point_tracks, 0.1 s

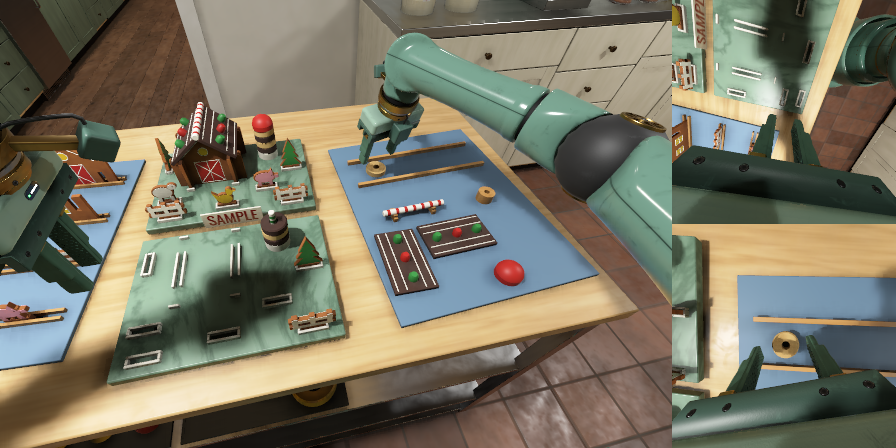R 89 -152 658, -13 46 88, 87 -37 32, 60. L -267 47 324, 0 66 75, 20 74 -64, 23. Base. Head -12 49. Camera 454, 0 -66 -75
0: (393.5, 107.2, 0.552)
1: (360.9, 157.2, 0.645)
2: (391.9, 146.0, 0.671)
10: (-17.5, 180.6, 0.233)
11: (73.2, 285.6, 0.310)
12: (86.6, 251.6, 0.337)
base: (0.000, 0.000, 0.000)
head: (-0.202, 0.851)

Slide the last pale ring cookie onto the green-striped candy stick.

0: (393.1, 110.0, 0.557)
1: (360.7, 159.0, 0.650)
2: (391.6, 147.8, 0.676)
10: (-17.7, 180.7, 0.233)
11: (73.0, 285.7, 0.310)
12: (86.4, 251.7, 0.337)
head: (-0.201, 0.851)
